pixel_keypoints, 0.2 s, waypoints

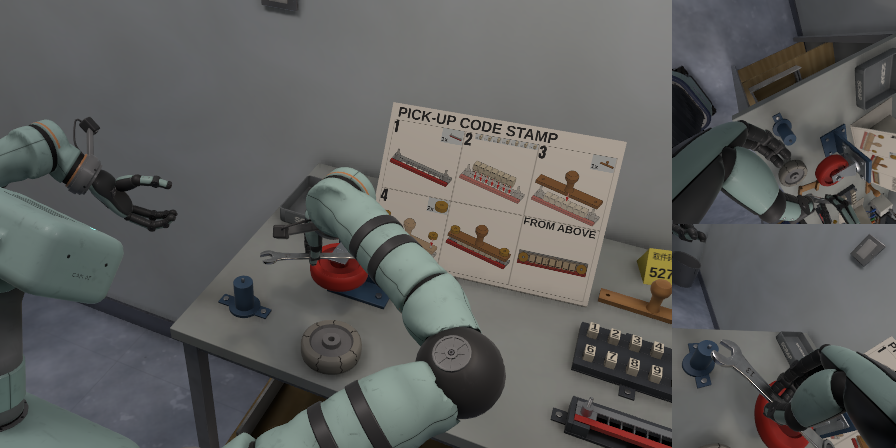R -36 48 1047, -11 78 62, -12 -63 77, 9, tips 13 29 104, 18 51 105, 3 51 105. L -270 -38 1064, 100 2 1, 3 -80 -60, 45, tips 13 -11 104, 18 -68 105, 4 -68 105. Base. Camera 1682, 3 -80 -60

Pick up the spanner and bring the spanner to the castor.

R473448511468547513464535505t501510497i499494498m500497499 L257461500329436499334490501t500500500i500500500m500500500 B500500500
